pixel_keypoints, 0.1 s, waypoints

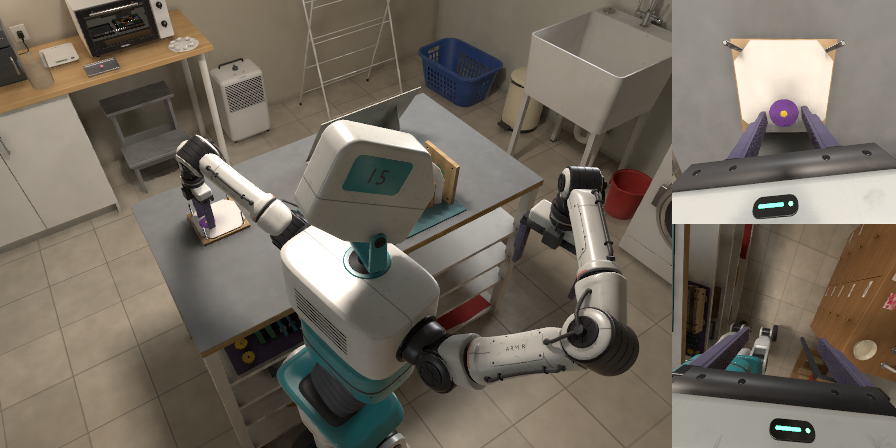R 453 107 1121, 4 70 72, 66 52 -54, 128. L -444 -16 1765, 4 70 71, 64 53 -56, 64. Base. Camera 2132, -4 -70 -72

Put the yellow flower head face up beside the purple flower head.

R721516500 L361447494375496494363477494 B500500500
